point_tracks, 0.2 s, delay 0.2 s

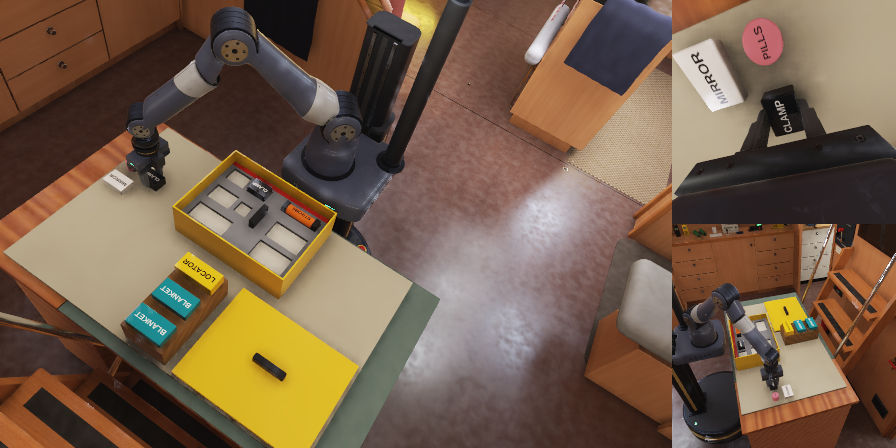R -524 -134 1389, -19 55 81, 52 -64 56, 41. Base. Camera 1191, 19 -55 -81
0: (146.1, 147.6, 1.291)
1: (143.5, 182.5, 1.372)
2: (159.3, 169.9, 1.406)
base: (0.000, 0.000, 0.000)

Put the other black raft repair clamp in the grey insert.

0: (155.4, 135.8, 1.255)
1: (153.1, 171.6, 1.337)
2: (167.2, 160.4, 1.368)
